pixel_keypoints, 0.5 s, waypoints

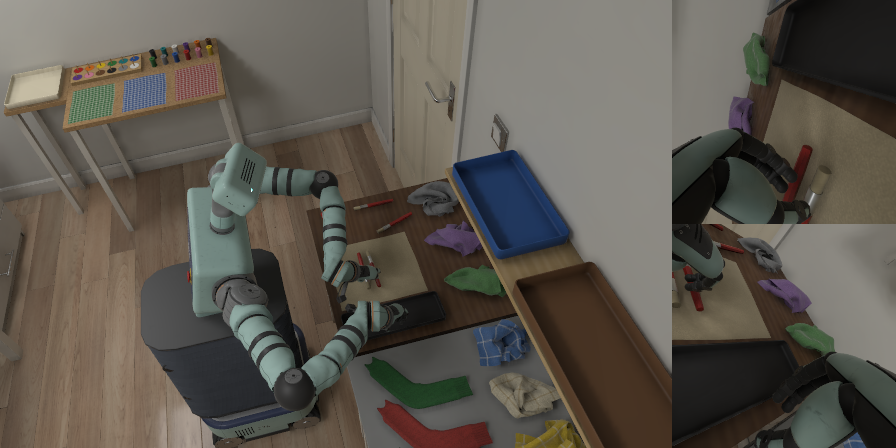R 164 287 1585, 9 64 76, 75 -54 37, 28, tips 12 19 105, 18 60 106, 4 60 105. L 98 170 1764, 1 23 97, -98 20 -4, 19, tips 13 -24 104, 18 -55 105, 4 -55 106. Base. Camera 2262, -9 -64 -76

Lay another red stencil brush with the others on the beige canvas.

R555614500t500500500i500500500m500500500 L535504530531525527546530518t500506500i500494500m500494500 B500500500
